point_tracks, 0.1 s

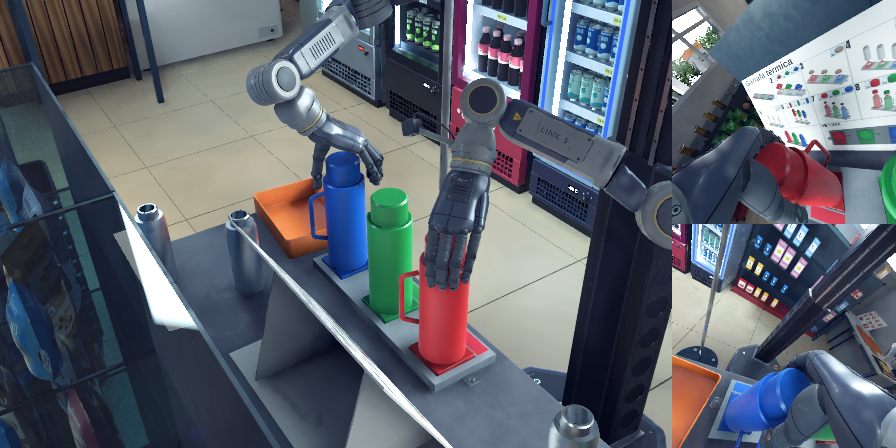R 16 -84 1267, 5 83 55, 97 -18 18, 86, tips 15 -4 124, 21 97 125, 3 98 125, -13 98 121, -27 98 106. L 166 55 1048, 6 83 56, 42 -53 74, 86, tips 15 4 124, 21 -97 125, 4 -97 125, -13 -97 122, -28 -98 106. Base. Camera 844, -6 -83 -55
0: (340.4, 116.8, 1.201)
1: (315.4, 182.1, 1.258)
2: (371.5, 172.2, 1.277)
3: (0.015, -0.004, 0.124)
4: (0.021, 0.097, 0.125)
5: (0.003, 0.098, 0.125)
6: (-0.013, 0.098, 0.121)
7: (-0.027, 0.098, 0.106)
10: (447.6, 191.3, 0.982)
11: (455.3, 240.2, 1.088)
12: (434.2, 279.9, 1.009)
13: (0.015, 0.004, 0.124)
14: (0.021, -0.097, 0.125)
15: (0.004, -0.097, 0.125)
16: (-0.013, -0.097, 0.122)
17: (-0.028, -0.098, 0.106)
base: (0.000, 0.000, 0.000)

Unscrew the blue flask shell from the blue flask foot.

0: (340.5, 114.9, 1.200)
1: (314.7, 176.4, 1.269)
2: (372.9, 174.4, 1.263)
5: (0.003, 0.099, 0.125)
7: (-0.028, 0.098, 0.105)
10: (447.8, 188.8, 0.980)
11: (464.1, 240.5, 1.080)
12: (425.5, 274.9, 1.014)
14: (0.021, -0.098, 0.125)
16: (-0.012, -0.098, 0.122)
